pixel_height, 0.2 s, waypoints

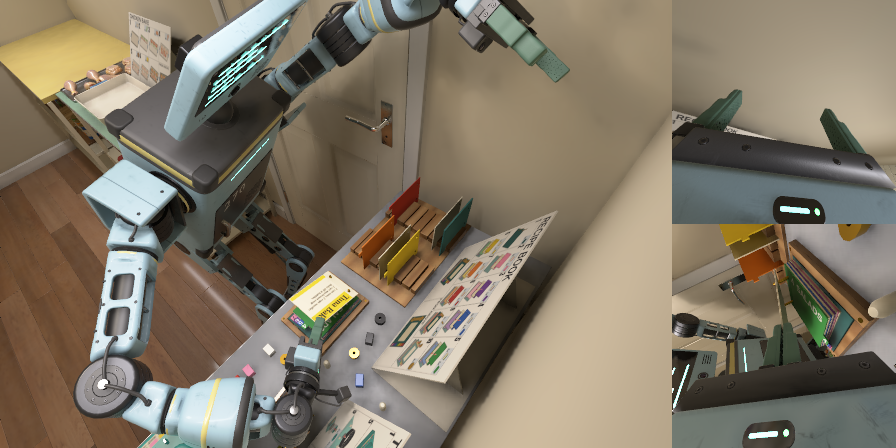R -125 729 313, 18 24 95, -19 96 -21, 1. L 231 224 417, 45 34 -83, -63 -54 -56, 110. Base. Camera 811, -9 77 63, 99 12 0

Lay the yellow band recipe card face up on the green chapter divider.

R318324081500500501499 B500500500
